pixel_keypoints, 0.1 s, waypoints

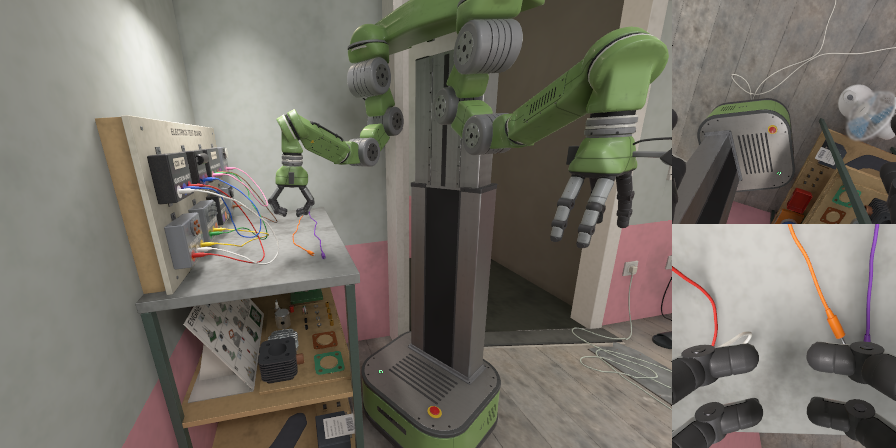R -132 -25 901, -5 96 28, 99 2 10, 25, tips 18 -21 131, 18 20 131, -18 21 131, -18 -21 131. L 434 5 513, 7 96 29, -86 20 -47, 126, tips 18 74 147, 18 -74 147, -18 -74 147, -18 74 147. Base. Camera 1199, -7 -96 -28

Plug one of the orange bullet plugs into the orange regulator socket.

R461454535458513527470510537t500500500i500501500m500500500r500499500 L765396500730517500771491499 B500500500
